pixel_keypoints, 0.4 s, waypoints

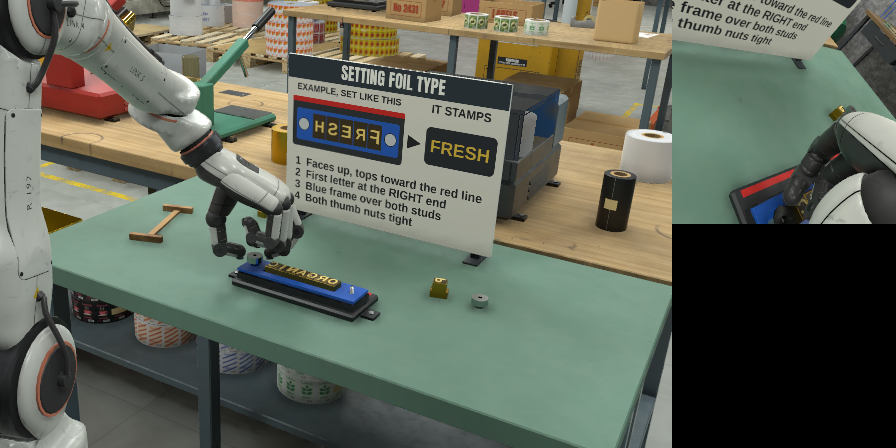R -129 58 1230, -5 94 35, 99 1 13, 13, tips 24 42 154, 24 91 156, 9 61 105, -14 58 93, -30 56 84. Base. Camera 553, 4 -93 -37

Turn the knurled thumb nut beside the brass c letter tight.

R420445498413554495427548504t500505500i501494500m500500500r500500501l500500500 B500500500
